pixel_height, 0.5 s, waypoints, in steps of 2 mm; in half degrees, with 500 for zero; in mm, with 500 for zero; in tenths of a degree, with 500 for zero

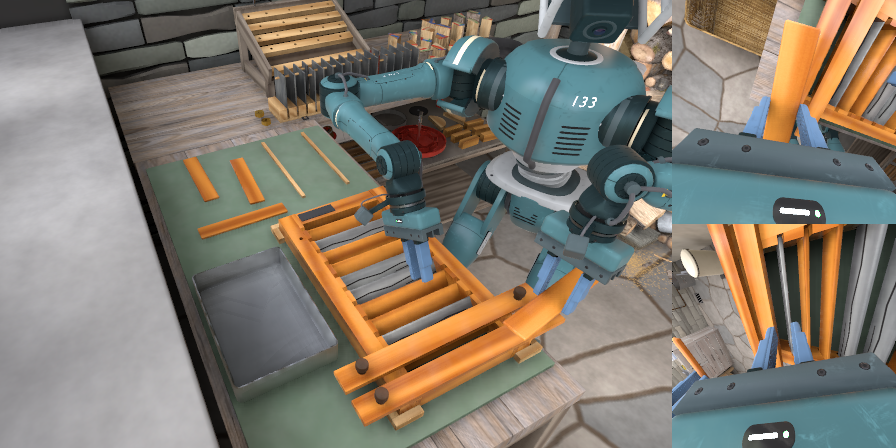R 154 616 574, 22 85 -47, -48 52 71, 20. L 334 543 458, -14 98 -14, -59 3 81, 39. Base. Camera 1544, 0 66 76, 100 0 0

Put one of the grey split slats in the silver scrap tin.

R433290439489508485500 L555295501500500500491 B500500500
